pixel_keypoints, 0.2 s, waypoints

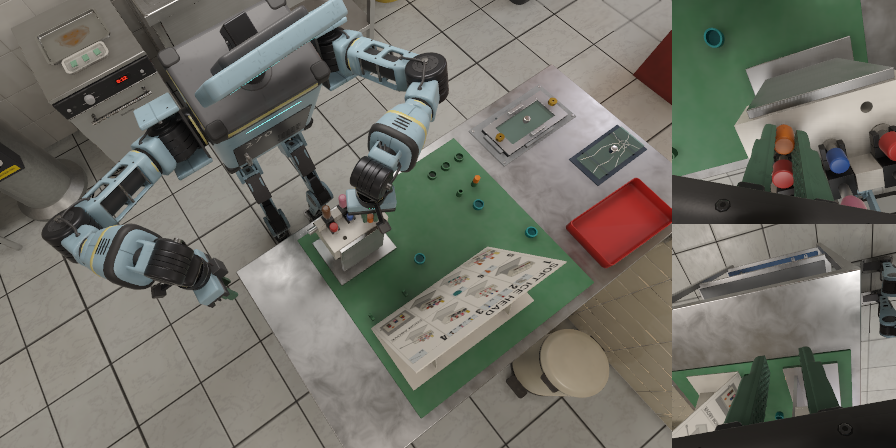R -244 147 928, 28 37 89, -55 -70 46, 29. L 87 -18 1036, 6 37 93, -100 9 3, 16. Base. Camera 1180, -6 -37 -93

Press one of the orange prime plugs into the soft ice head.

R362576500 L534461515529492513537491514 B500500500
